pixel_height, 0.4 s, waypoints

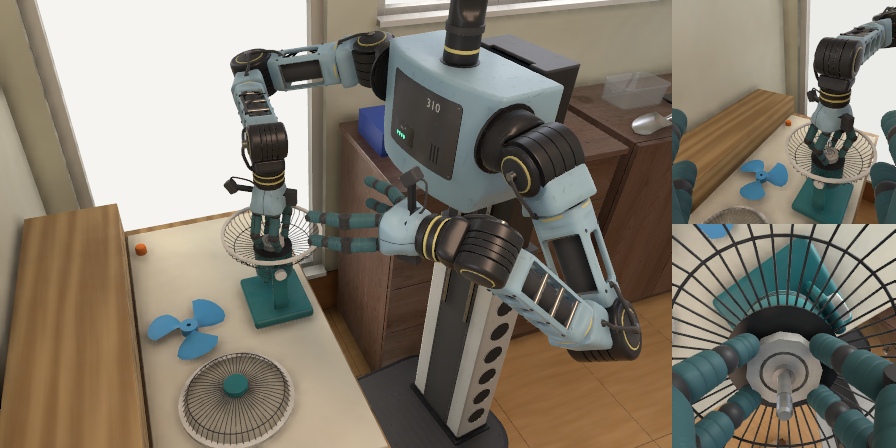R -116 696 897, 0 100 1, 22 -1 98, 29, tips 19 -22 131, 19 23 131, -19 23 131, -19 -23 131. L 24 458 660, -77 15 62, 63 4 77, 112, tips 19 66 131, 19 -66 131, -19 -66 131, -19 66 131. Base. Camera 883, 1 59 81, 100 -2 0

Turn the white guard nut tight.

R272238185500594500482t500511496i500482494m500482494r500516495 L345209425 B500500500
